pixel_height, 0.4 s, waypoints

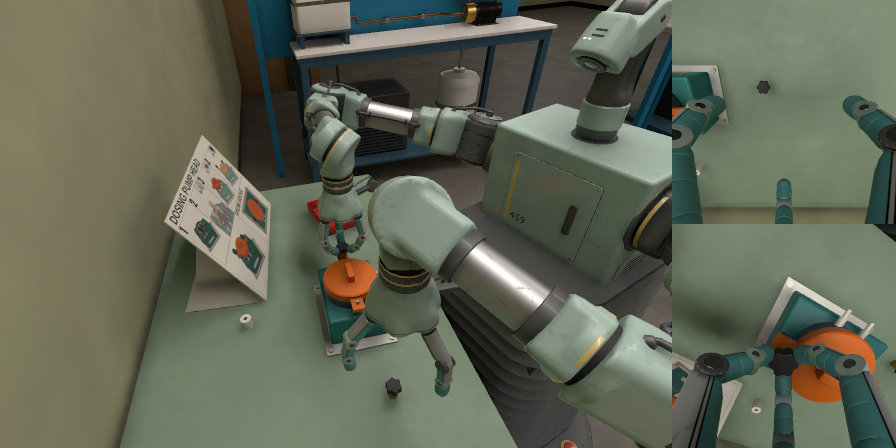R -22 523 613, 0 100 0, 16 0 -99, 22, tips 0 -20 146, 16 10 146, -17 9 146. L 58 460 304, 0 100 0, 66 0 -75, 125, tips 0 71 147, 61 -35 147, -61 -35 147. Base. Camera 669, -4 60 80, 100 7 0

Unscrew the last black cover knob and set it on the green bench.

R341244147500371500485t500511495i486491492m516491492 L399350209500500500501t500500500i500500500m500500500 B500500500
